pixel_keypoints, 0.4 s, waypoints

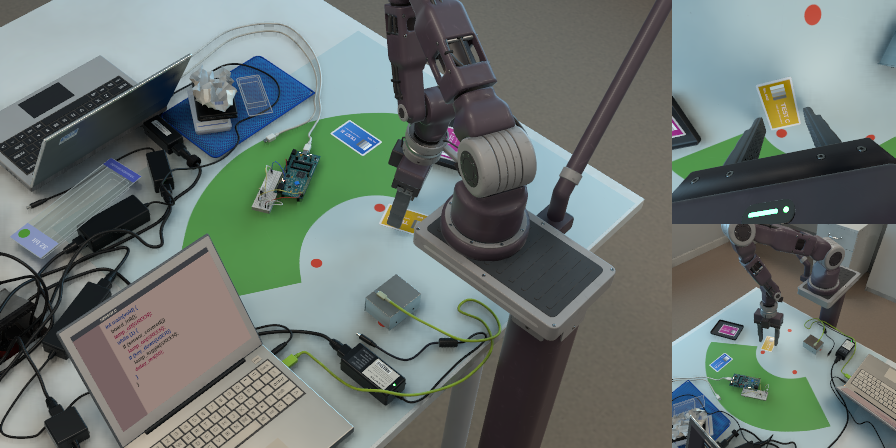R 114 -31 1936, -17 61 77, -37 69 -63, 60. Camera 1458, 3 -66 -75

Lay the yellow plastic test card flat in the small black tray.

R581420511571462510557509510
